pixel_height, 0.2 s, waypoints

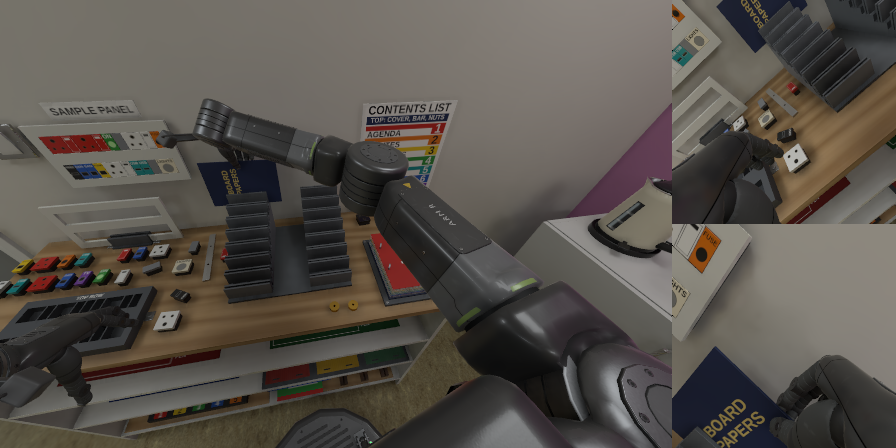R -275 302 580, -5 95 30, -31 -30 90, 0, tips 16 43 124, 20 55 125, 5 53 125, -12 51 123, -28 51 109. L -391 436 134, 0 100 0, 8 0 -100, 96, tips 15 12 123, 21 -106 124, 4 -106 125, -13 -107 122, -28 -104 102. Base. Camera 578, 1 67 74, 100 -1 0

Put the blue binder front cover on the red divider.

R236161283499501500500t504535479i499479489m500490494r501492496l500500500 L108355143 B500500500
